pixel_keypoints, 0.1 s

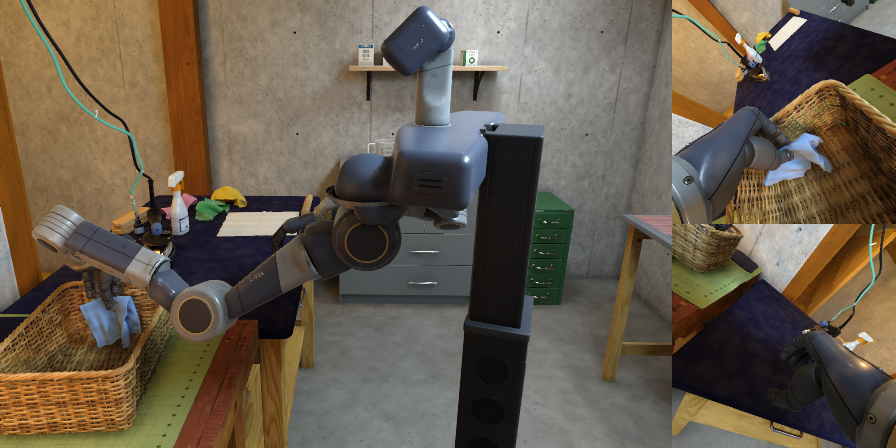R -124 87 1406, -25 91 34, -96 -28 2, 49, tips 15 15 124, 21 79 126, 4 79 125, -13 79 122, -28 82 110. L -472 160 1102, 0 93 37, 4 37 -93, 0, tips 14 -38 126, 21 -52 126, 4 -52 126, -12 -47 121, -27 -49 109. Base. Camera 1511, 0 -95 -32

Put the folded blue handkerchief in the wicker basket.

R463486500466553500440541500t500501500i500500500m500500500r500499500l500499500 L265549491273629495276622495t502479493i499509496m500505498r500500500l500499500 B500500500
